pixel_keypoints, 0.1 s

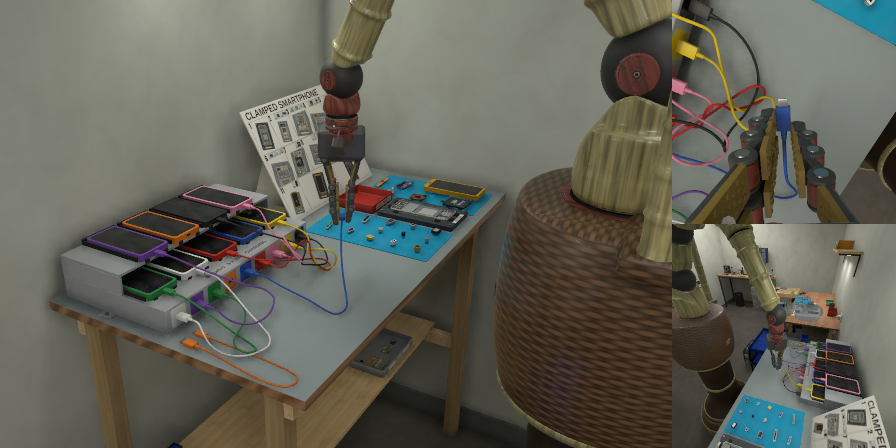R 13 -23 1352, 1 91 40, 100 1 -4, 11. Base. Camera 662, 1 -91 -40

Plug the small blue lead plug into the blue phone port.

R486393506482477504491476508
